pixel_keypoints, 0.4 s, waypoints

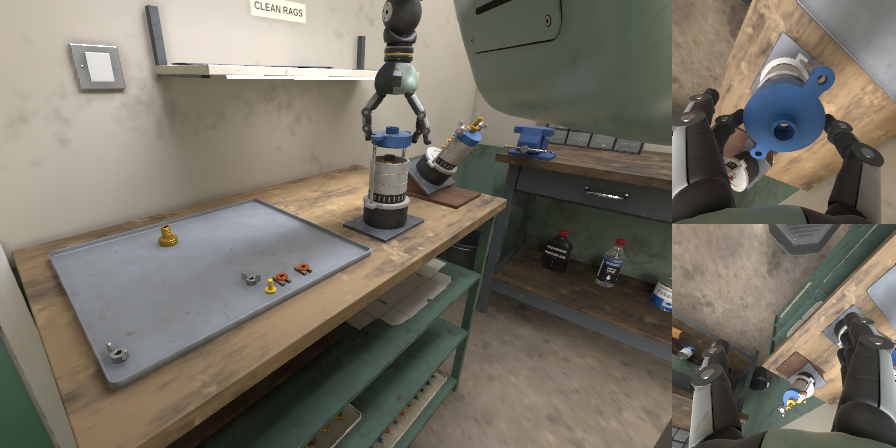R 394 -257 551, -2 92 40, -100 -1 -2, 126, tips 0 -75 145, 23 74 147, 0 74 147, -23 74 147. L 126 -201 755, -2 92 40, -97 -11 20, 83, tips 0 52 145, 23 -78 145, 0 -49 147, -23 -78 145. Base. Camera 343, 2 -92 -40

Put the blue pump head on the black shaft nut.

R761140499780268500693265500 L558291508534374506573377510t500491500i500500500m500514500r500500500 B500500500
